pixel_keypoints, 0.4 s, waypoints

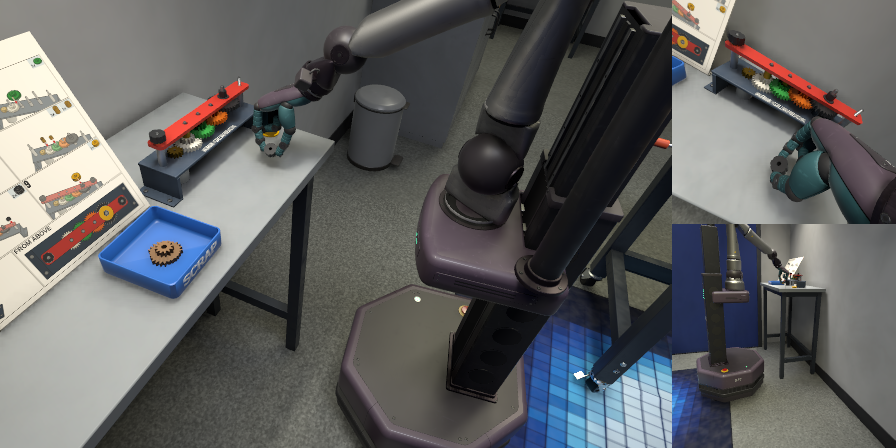R -128 -151 868, -17 83 53, -92 -32 22, 10, tips 15 29 124, 16 62 125, 7 45 63, -10 43 56, -22 42 50. Base. Camera 1357, 10 -73 -68

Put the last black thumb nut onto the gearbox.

R450297547439390508431386506t501509498i502490497m500500500r500500500l500500500
